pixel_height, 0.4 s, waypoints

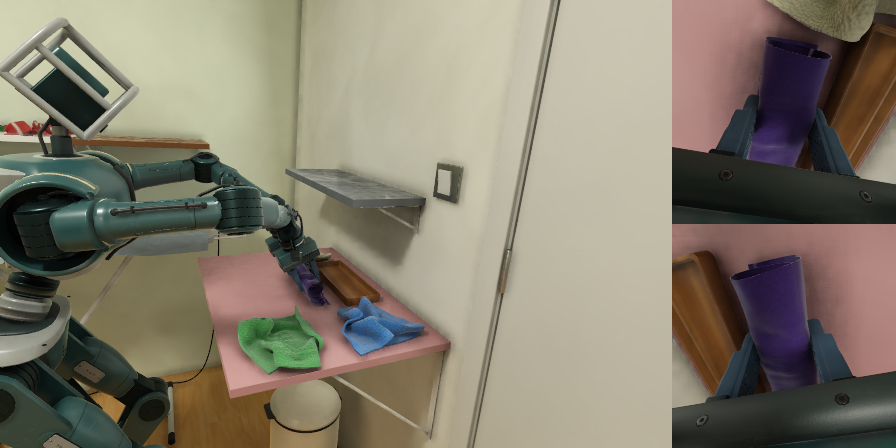R -48 441 1004, 36 92 15, -84 39 -37, 43. L -95 440 1116, 36 92 16, 84 -39 37, 44. Base. Camera 490, 2 26 97, 100 -7 0

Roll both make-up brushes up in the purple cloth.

R296290025488499526494 L285274025488500526495 B500500500
